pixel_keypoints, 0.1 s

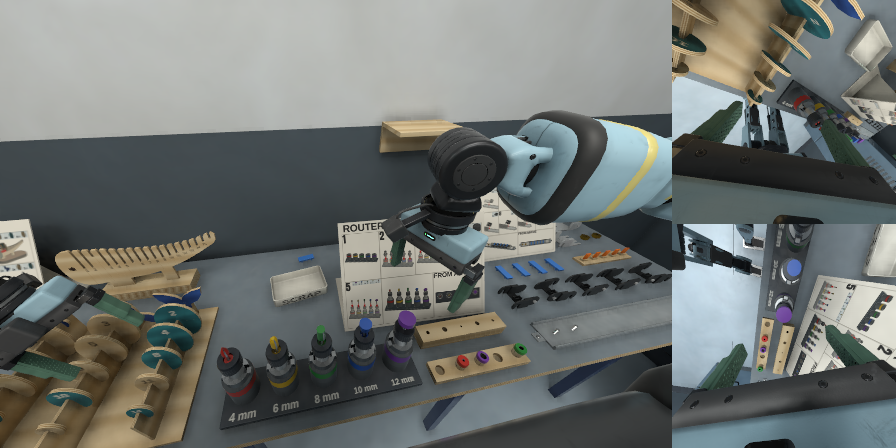R 152 96 390, -1 82 58, -58 -47 66, 110. L -390 202 375, 47 69 56, 74 -65 19, 110. Base. Head -10 35. Camera 605, 0 -81 -58

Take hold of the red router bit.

R604497499 L220612542331628517265707534 B500500500
